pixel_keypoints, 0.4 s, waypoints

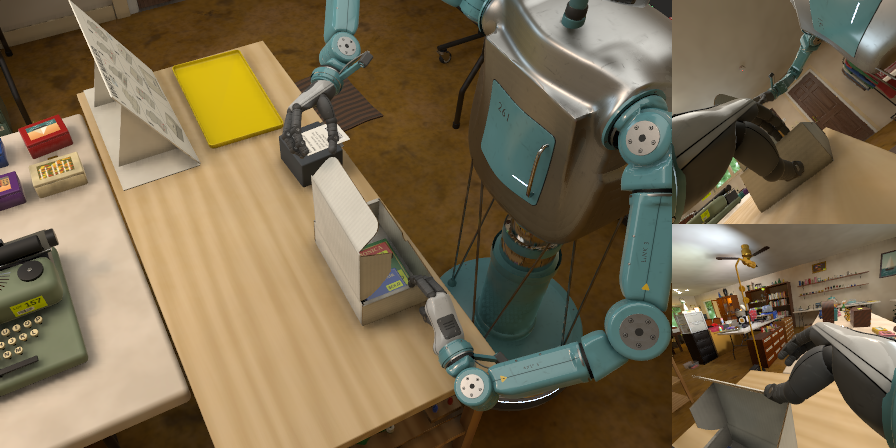R -35 -143 1243, 22 97 -13, -87 13 -48, 44, tips 15 17 124, 21 77 126, 4 76 125. L 167 143 1300, -35 -22 91, 23 92 31, 47, tips 15 -16 124, 21 -77 125, 3 -78 125. Base. Camera 1899, -1 -65 -76

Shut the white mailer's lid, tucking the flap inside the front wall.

R453312486494391488459409497t500500500m500500500 L613641503586628502580593506t500500500i499507499m501506499
